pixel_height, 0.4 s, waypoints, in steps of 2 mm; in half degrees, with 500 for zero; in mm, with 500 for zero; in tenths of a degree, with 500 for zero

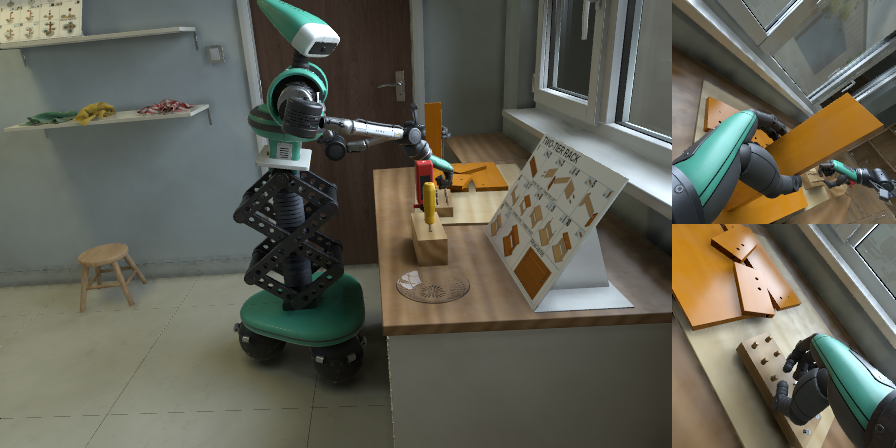R 276 494 1494, 0 100 0, 94 -1 35, 5, tips 18 32 105, 18 60 107, 6 43 74, -10 40 66, -21 39 59. L 340 399 1899, -22 1 -98, -98 0 22, 54, tips 15 -11 124, 24 -80 125, 6 -80 126, -10 -43 56, -22 -42 51. Base. Camera 1291, -3 36 93, 100 9 0

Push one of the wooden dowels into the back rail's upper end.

R437191399500500500504t500498501i500503501m500500500r500500500l500500500 L433134446500500500486t502469494i499515498m499515496r500501500l501500500 B500500500
